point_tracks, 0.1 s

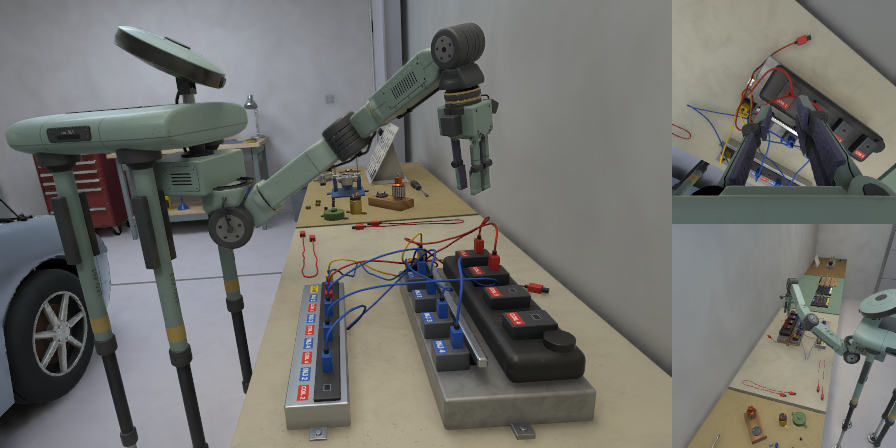R 259 -82 842, 20 91 36, 56 20 -81, 31. Base. Camera 447, -8 -95 -29
0: (463.7, 117.9, 0.798)
1: (459.2, 178.6, 0.862)
2: (480.6, 181.8, 0.821)
base: (0.000, 0.000, 0.000)

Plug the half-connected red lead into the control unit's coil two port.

0: (474.6, 118.8, 0.826)
1: (464.4, 179.4, 0.883)
2: (487.8, 181.8, 0.846)
